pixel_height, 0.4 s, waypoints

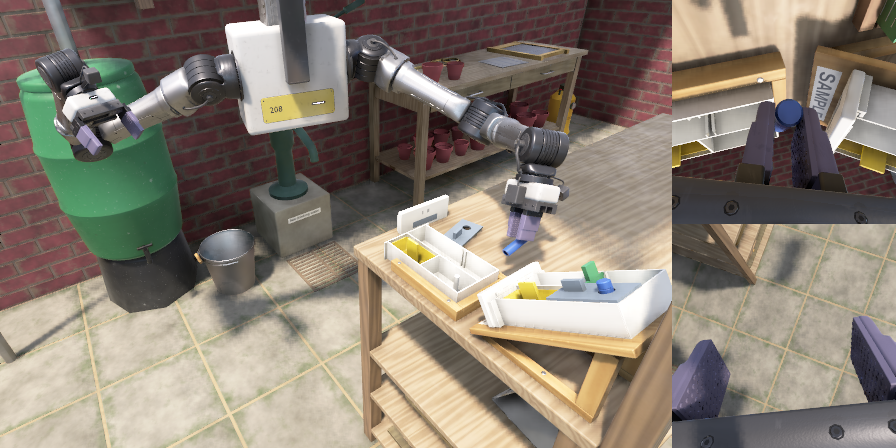R -491 317 873, 55 76 -34, -48 -4 -88, 94. L 348 507 720, -22 89 -39, 34 -31 -89, 17. Base. Camera 624, -3 54 84, 100 6 0

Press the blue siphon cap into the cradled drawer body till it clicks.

R115137307 L502235120496532460484
